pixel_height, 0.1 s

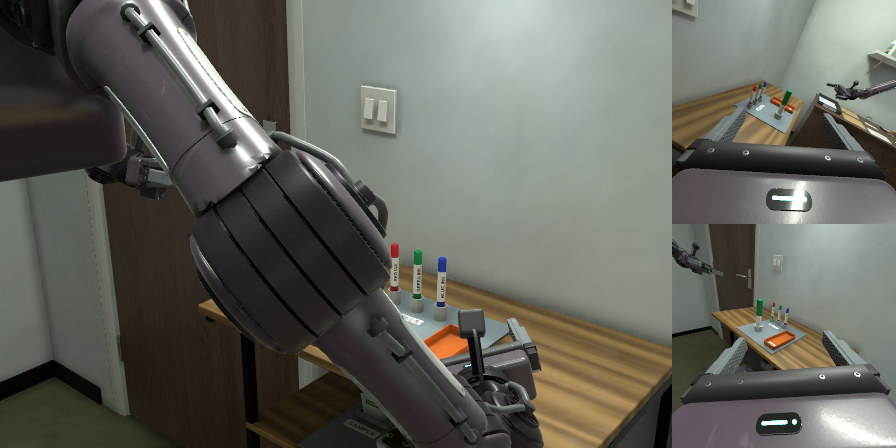R 139 445 813, 1 8 100, 97 -25 1, 110. L -246 417 1356, 91 8 -41, -37 -31 -88, 110. Base. Camera 639, 0 34 94, 100 1 0

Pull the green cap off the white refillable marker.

R461341194 L200182221
